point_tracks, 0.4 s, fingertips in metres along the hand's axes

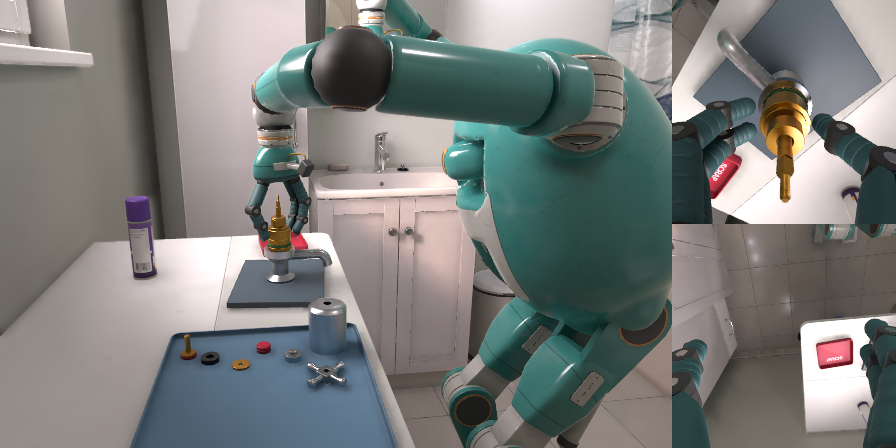R 82 -311 1249, 0 96 28, 9 27 -96, 126, tips 0 -75 146, 12 74 147, -12 74 147. L -101 8 941, 1 96 28, -70 20 -68, 47, tips 0 33 145, 12 -31 147, -12 -31 146. Base. Camera 374, 0 -96 -28
0: (370.4, 37.4, 1.216)
1: (365.3, 90.2, 1.319)
2: (374.5, 92.4, 1.179)
3 thumb: (0.000, -0.075, 0.146)
4 index: (0.012, 0.074, 0.147)
5 middle: (-0.012, 0.074, 0.147)
10: (275.5, 160.2, 0.907)
11: (263.1, 231.3, 0.918)
12: (292.3, 223.4, 0.963)
13 thumb: (0.000, 0.033, 0.145)
14 index: (0.012, -0.031, 0.147)
15 middle: (-0.012, -0.031, 0.146)
base: (0.000, 0.000, 0.000)

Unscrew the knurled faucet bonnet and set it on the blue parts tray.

0: (370.5, 37.4, 1.216)
1: (365.3, 90.1, 1.319)
2: (374.6, 92.4, 1.179)
10: (275.8, 160.3, 0.907)
11: (259.6, 226.8, 0.944)
12: (296.7, 227.9, 0.937)
14 index: (0.012, -0.032, 0.147)
15 middle: (-0.012, -0.032, 0.146)
